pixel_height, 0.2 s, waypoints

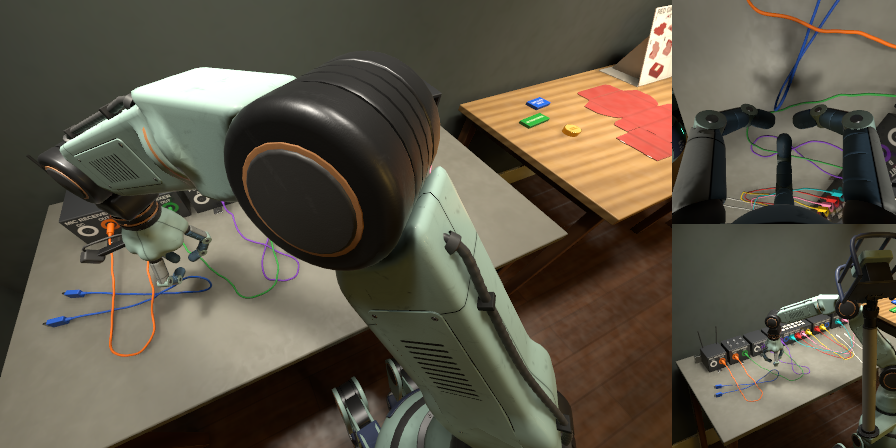R -299 471 263, 0 100 0, -9 0 100, 23, tips 0 -19 132, 17 10 133, -16 10 132. Base. Camera 589, 0 79 61, 100 0 0

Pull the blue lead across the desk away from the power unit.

R184267104500500500501t500500500i500500500m500500501 B500500500
